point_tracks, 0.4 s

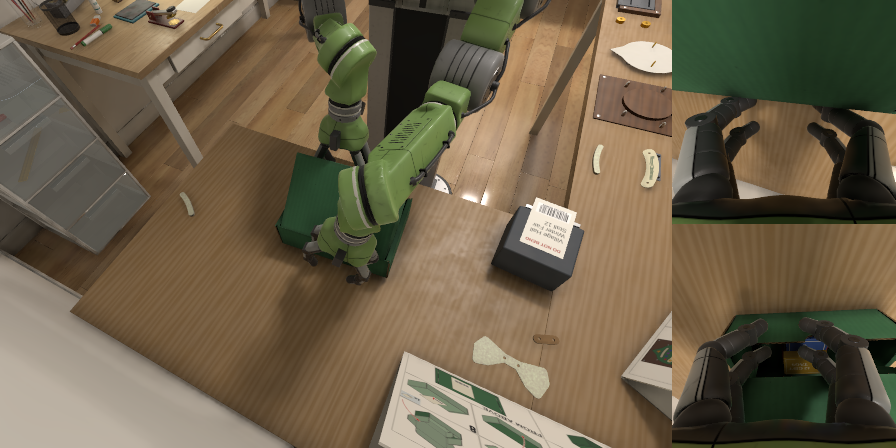R 13 -102 749, -2 66 75, 92 30 -25, 33, tips 18 -25 146, 18 24 147, -18 25 146, -18 -24 147. L 0 72 666, -17 43 89, 91 42 -3, 60, tips 18 38 146, 18 -38 146, -18 -38 147, -18 38 147. Base. Camera 1463, -6 -52 -85
0: (343.1, 126.9, 0.659)
1: (329.8, 172.1, 0.756)
2: (352.7, 178.9, 0.742)
3: (0.018, -0.025, 0.146)
4: (0.018, 0.024, 0.147)
5: (-0.018, 0.025, 0.146)
6: (-0.018, -0.024, 0.147)
10: (347.8, 235.7, 0.559)
11: (354.2, 269.7, 0.664)
12: (316.3, 252.0, 0.667)
13: (0.018, 0.038, 0.146)
14: (0.018, -0.038, 0.146)
15: (-0.018, -0.038, 0.147)
16: (-0.018, 0.038, 0.147)
base: (0.000, 0.000, 0.000)

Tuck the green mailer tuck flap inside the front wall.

0: (344.6, 130.4, 0.673)
1: (330.8, 175.2, 0.768)
2: (353.4, 181.9, 0.754)
4: (0.018, 0.025, 0.147)
5: (-0.018, 0.025, 0.147)
10: (348.1, 235.2, 0.561)
11: (354.4, 269.0, 0.666)
12: (317.2, 251.6, 0.669)
13: (0.018, 0.039, 0.147)
14: (0.018, -0.037, 0.147)
